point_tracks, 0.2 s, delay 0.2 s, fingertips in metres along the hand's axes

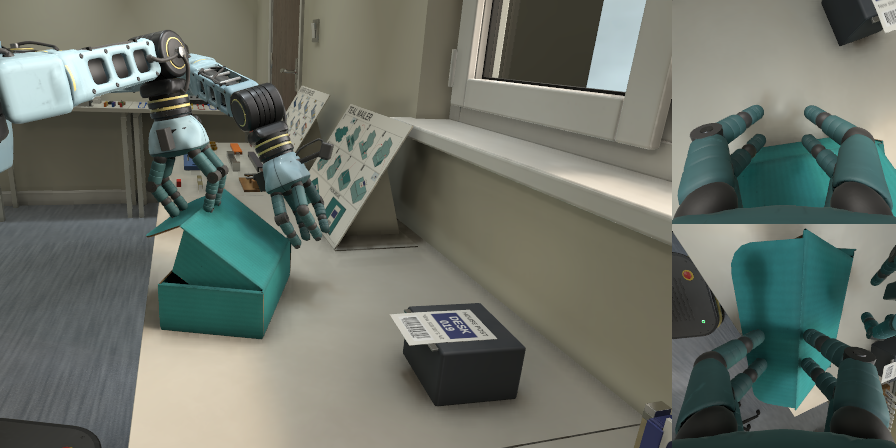R -222 -34 818, 17 94 29, 98 -13 -13, 40, tips 18 -28 131, 19 28 131, -19 28 131, -19 -28 131. L -43 14 863, 38 92 8, -20 17 -97, 41, tips 18 29 131, 19 -29 131, -19 -29 131, -19 29 131. Base. Camera 397, 6 -95 -31
0: (173.9, 125.4, 0.783)
1: (175.5, 204.2, 0.822)
2: (211.6, 199.0, 0.814)
3 thumb: (0.018, -0.028, 0.131)
4 index: (0.019, 0.028, 0.131)
5 middle: (-0.019, 0.028, 0.131)
6 ring: (-0.019, -0.028, 0.131)
10: (280.5, 163.9, 0.852)
11: (304.3, 234.9, 0.833)
12: (313.3, 228.0, 0.892)
13 thumb: (0.018, 0.029, 0.131)
14 index: (0.019, -0.029, 0.131)
15 middle: (-0.019, -0.029, 0.131)
16 ring: (-0.019, 0.029, 0.131)
base: (0.000, 0.000, 0.000)

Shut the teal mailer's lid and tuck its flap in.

0: (171.7, 127.2, 0.784)
1: (175.6, 206.1, 0.823)
2: (211.3, 199.9, 0.815)
3 thumb: (0.018, -0.028, 0.132)
4 index: (0.019, 0.028, 0.132)
6 ring: (-0.019, -0.029, 0.131)
10: (274.9, 188.7, 0.853)
11: (300.6, 259.8, 0.839)
12: (305.4, 251.4, 0.899)
13 thumb: (0.019, 0.029, 0.131)
14 index: (0.019, -0.028, 0.131)
